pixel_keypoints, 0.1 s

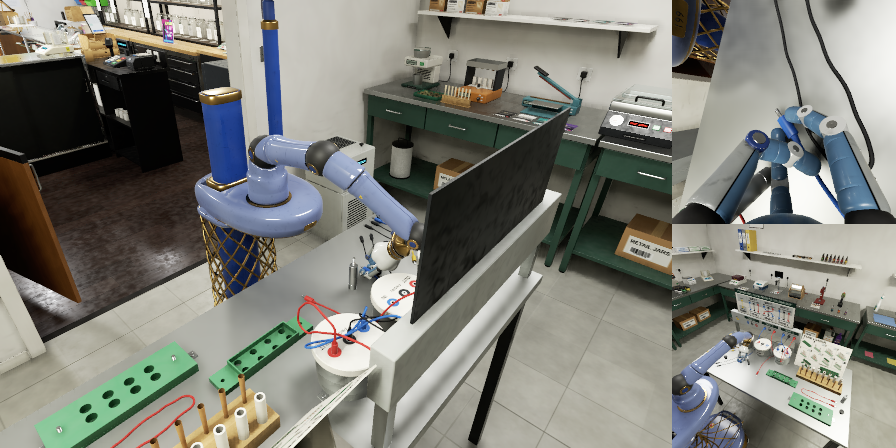R 95 136 1290, -48 41 78, 54 83 -11, 24, tips 0 29 102, 15 1 147, -16 1 146. Base. Camera 794, 2 -86 -51

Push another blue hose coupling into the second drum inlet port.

R552544500525553500535575499t500500500i500506501m501506501 B500500500
